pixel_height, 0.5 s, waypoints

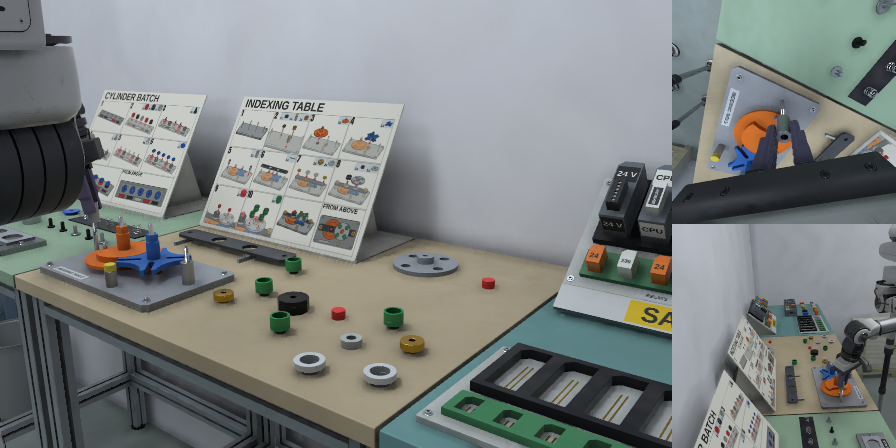R -439 265 1144, 20 98 0, 0 0 100, 18. Base. Camera 368, 0 26 97, 100 2 0

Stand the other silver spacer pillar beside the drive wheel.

R091208096500500500491 B500500500
